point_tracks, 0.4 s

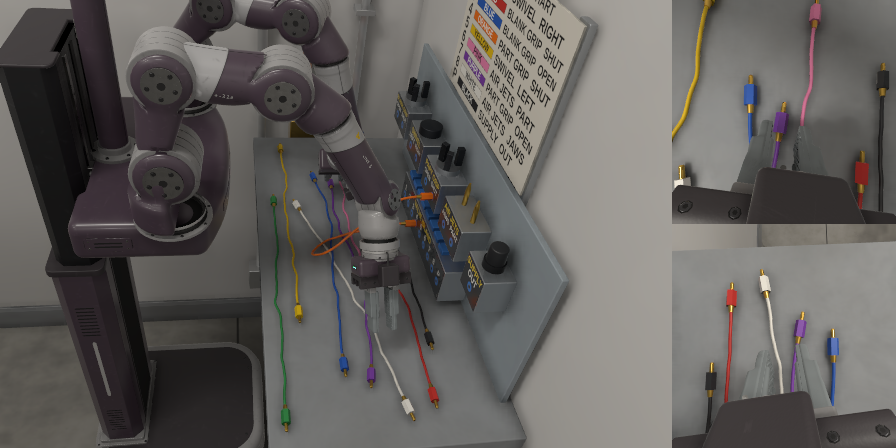R 83 177 1027, 5 99 15, -95 9 -30, 24. L -5 -122 1419, -14 22 97, 99 -1 14, 24. Base. Camera 888, 9 -75 -65
0: (379.1, 256.3, 1.008)
1: (392.9, 320.2, 1.033)
2: (370.2, 323.8, 1.020)
10: (340.1, 157.6, 1.303)
11: (341.7, 173.7, 1.422)
12: (324.3, 173.7, 1.416)
base: (0.000, 0.000, 0.000)

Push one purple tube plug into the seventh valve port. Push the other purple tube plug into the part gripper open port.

0: (376.1, 279.4, 1.023)
1: (386.1, 346.7, 1.026)
2: (361.9, 346.7, 1.020)
10: (340.2, 157.6, 1.304)
11: (341.8, 173.7, 1.422)
12: (324.4, 173.7, 1.416)
